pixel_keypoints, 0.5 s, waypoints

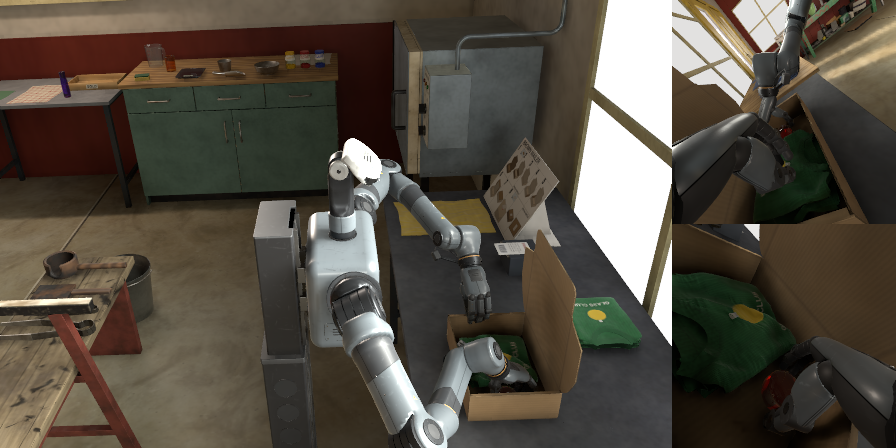R 446 445 1616, 4 87 49, 91 -24 35, 64, tips 17 6 124, 27 87 125, 6 87 125, -16 87 121. L 379 258 1741, 6 93 36, -16 -35 92, 8, tips 17 -34 124, 25 -59 125, 6 -59 125, -14 -59 121. Base. Camera 1210, -4 -87 -48

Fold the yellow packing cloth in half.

R676661474656724475687708474t500500500i500500500m500500500r500500500 L642571498637623502648630502t500500500m500500500r500500500 B500500500
